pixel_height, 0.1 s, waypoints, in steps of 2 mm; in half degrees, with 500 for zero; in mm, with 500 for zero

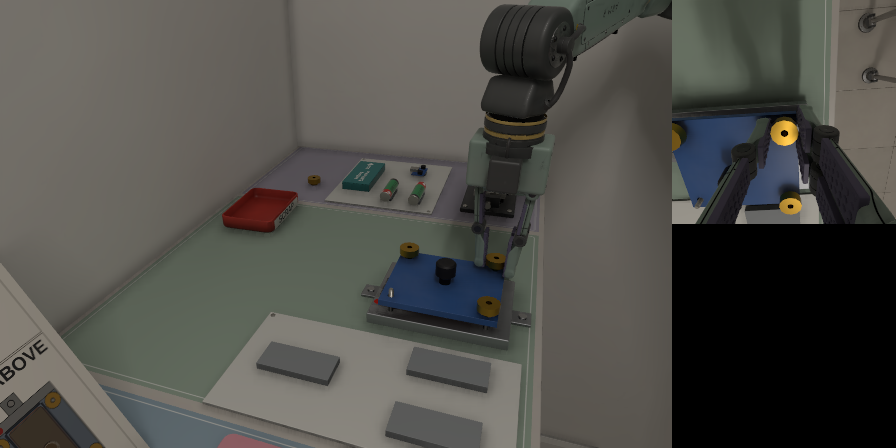R 186 326 538, 0 100 0, 91 0 -42, 23. Camera 1204, -1 46 89, 100 3 0

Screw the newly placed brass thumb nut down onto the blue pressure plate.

R496252439500499500510
